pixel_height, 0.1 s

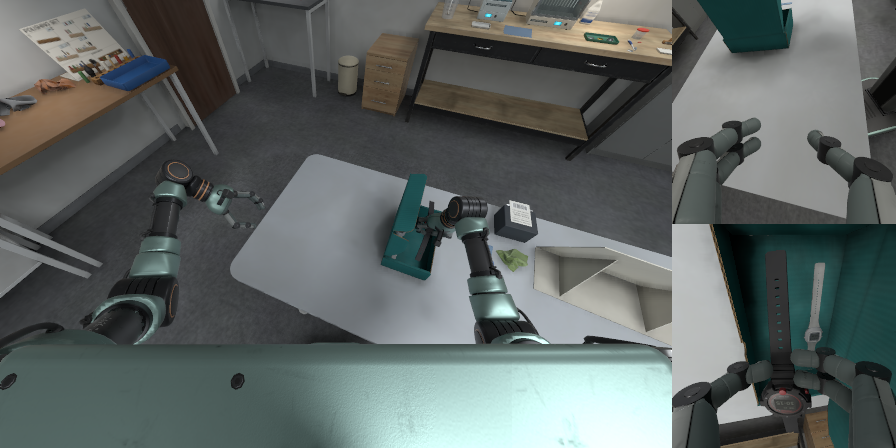R 332 699 412, -5 96 27, -93 -14 35, 17, tips 0 -19 130, 12 14 131, -12 16 131. L -260 597 414, 69 73 -1, -26 23 -94, 49, tips 0 34 146, 12 -33 147, -12 -32 147. Base. Head 0 57. Camera 820, 0 84 54, 100 0 0

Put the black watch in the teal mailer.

R419233089497499506485t500509494i500493497m500493497 L255214223500500500501t500500500i500500500m500500500 B500500500
